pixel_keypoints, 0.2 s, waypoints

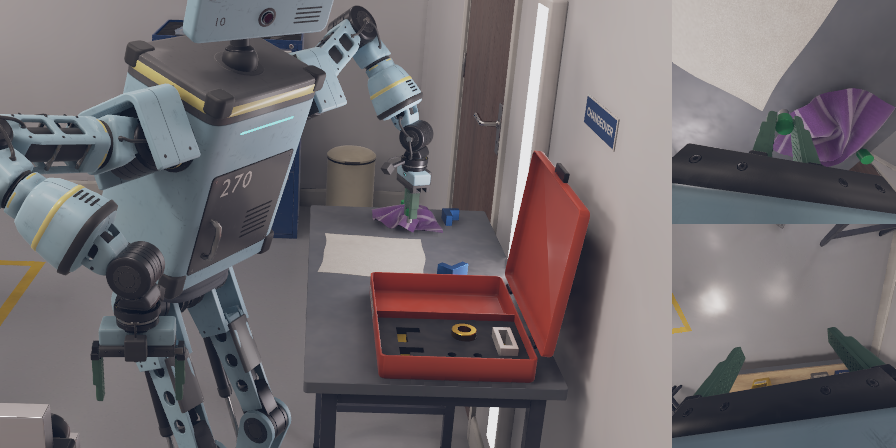R -307 262 1415, -5 93 36, 99 1 11, 110. L 196 -30 2367, -4 93 36, -32 -36 88, 20. Base. Camera 887, 4 -93 -36

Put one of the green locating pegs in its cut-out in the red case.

R302645500 L578402480574467477577471484 B500500500
